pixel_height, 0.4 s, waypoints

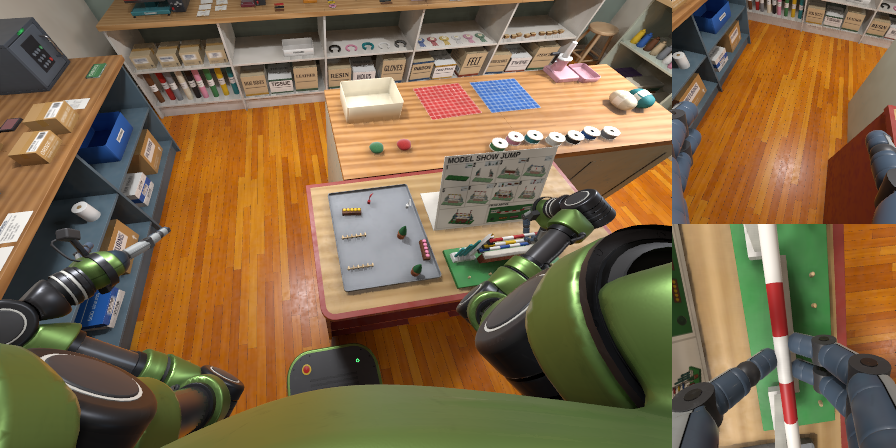R 627 724 395, 18 98 -6, 13 -9 -99, 7, tips 0 -13 145, 12 11 147, -12 11 146. L -456 495 251, -27 58 77, 95 0 33, 126, tips 0 75 145, 12 -74 147, -12 -74 147. Base. Camera 904, 0 86 51, 100 0 0

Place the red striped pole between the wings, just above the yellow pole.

R526235169500500500493t500508497i500494498m500494498 L126241409 B500500500
